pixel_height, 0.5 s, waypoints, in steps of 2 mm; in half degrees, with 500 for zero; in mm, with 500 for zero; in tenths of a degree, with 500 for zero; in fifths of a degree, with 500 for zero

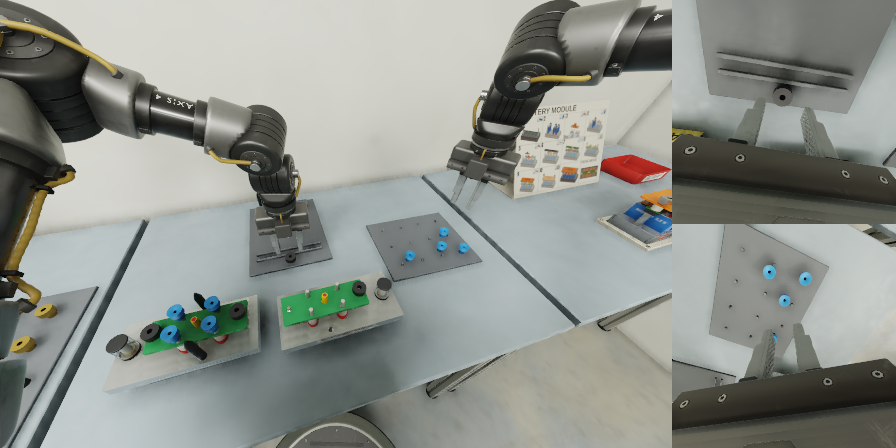R 290 309 411, 0 100 0, 77 0 -64, 24. L -118 426 373, 0 100 0, 98 0 20, 44. Base. Head 1 43. Camera 1353, 0 68 73, 100 0 0

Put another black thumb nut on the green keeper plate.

R462199522 L289256442500494500500 B500500500 E499500
